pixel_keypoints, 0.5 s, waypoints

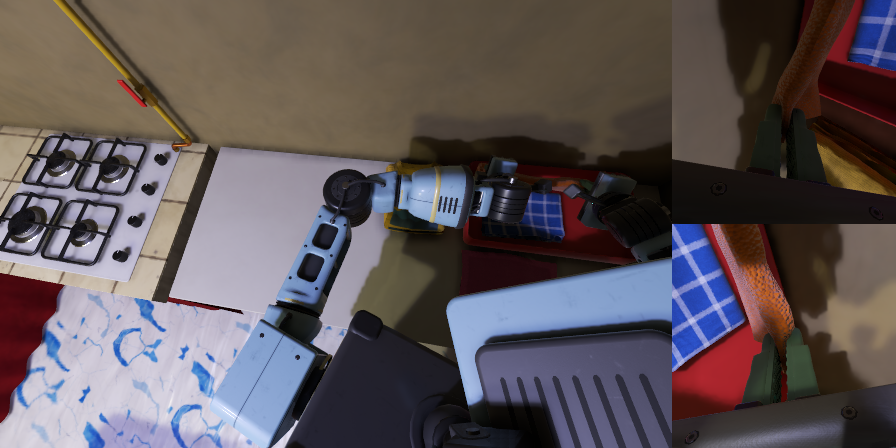R 594 -89 736, 26 -42 87, 10 -89 -45, 7. L 385 -133 778, 26 -42 87, -10 88 46, 7. Base. Camera 898, -11 -35 -93

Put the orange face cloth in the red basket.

R763458643737437620740426625 L666446624652427603655417608 B500500500
